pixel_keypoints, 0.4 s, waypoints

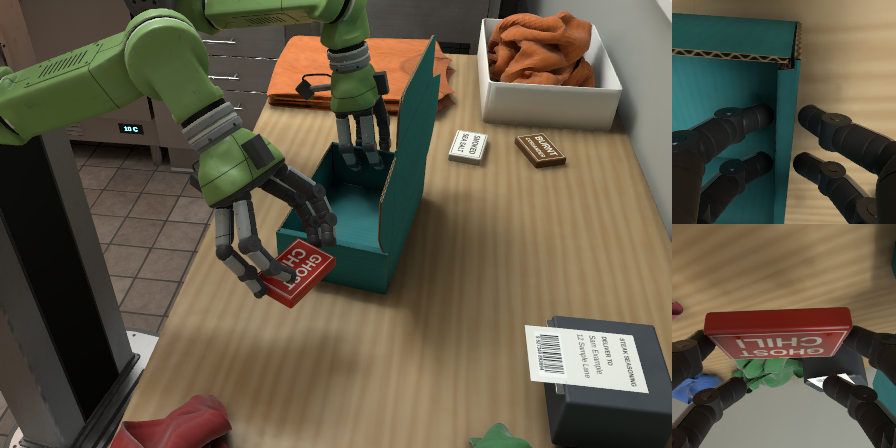R -43 35 717, 53 83 18, 58 -51 64, 81, tips 18 -51 146, 18 46 147, -18 35 146, -18 -35 146. L 53 -102 1019, 21 84 50, 28 -54 79, 15, tips 18 16 146, 18 -14 146, -18 -15 146, -18 15 146. Base. Camera 613, 0 -78 -63

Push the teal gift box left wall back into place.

R434350597477499612508443596t500507501i499489500m500498500r500501500 L519245471542341494528378450t500529500i500471500m500471500r500529500 B500500500
